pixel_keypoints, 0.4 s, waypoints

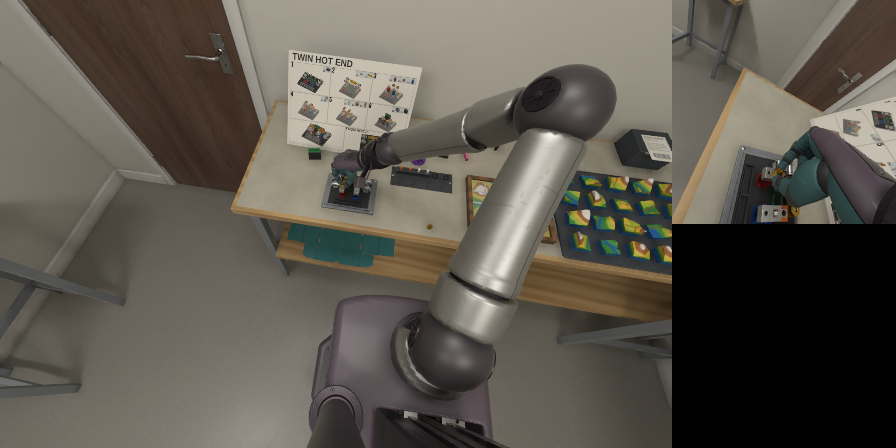R 22 -129 868, -3 44 90, -86 -47 21, 2, tips 16 35 124, 16 58 125, 7 45 63, -10 42 56, -22 42 51. Base. Camera 791, 0 -47 -88

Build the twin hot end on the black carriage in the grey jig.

R508399500510440499502433501t500494500i499506500m500500501r500500500l501500501 B500500500
